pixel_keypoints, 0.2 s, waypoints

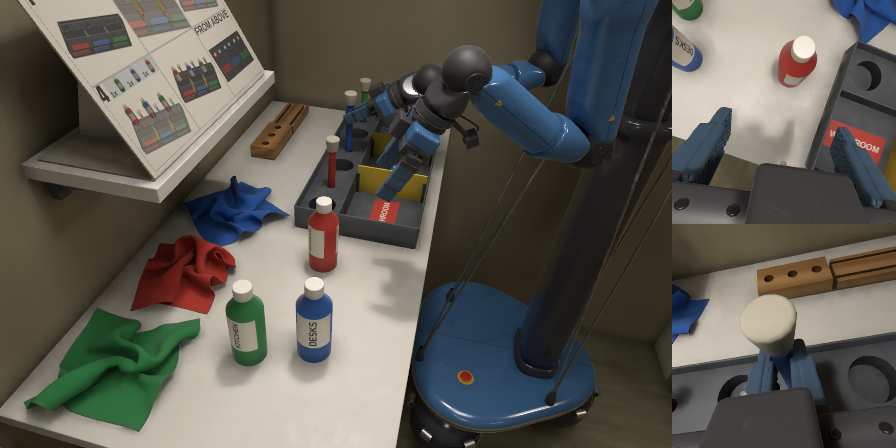R 38 -279 1275, -83 27 48, 25 -59 77, 17. L 90 -85 875, -49 66 56, 8 -61 79, 94. Base. Camera 704, 3 -79 -62

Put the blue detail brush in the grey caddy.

R554314503513344508514339498 L589350500 B500500500
